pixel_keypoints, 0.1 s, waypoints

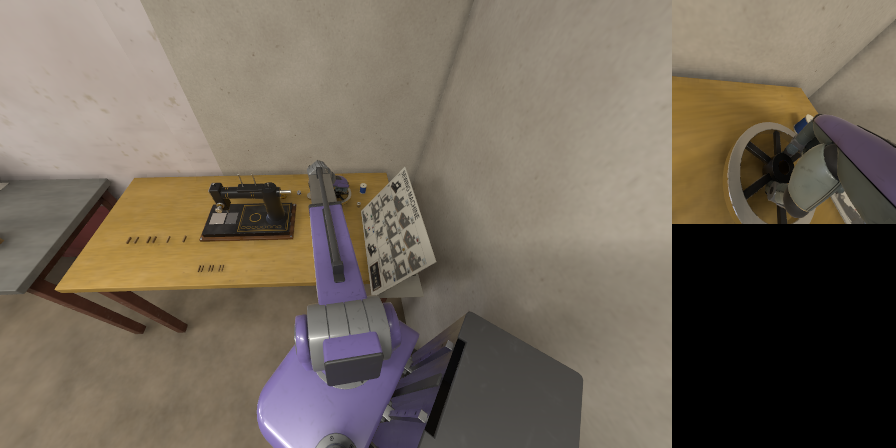R 10 -147 1161, 0 61 79, 82 -45 35, 11, tips 16 24 122, 16 68 123, 7 33 70, -8 28 65, -17 32 56. Base. Head -55 52. Camera 1670, 0 -61 -79

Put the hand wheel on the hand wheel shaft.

R501420487499451490503449486t505540480i507458482m500500500r500500498l500500501 B500500500 E502500
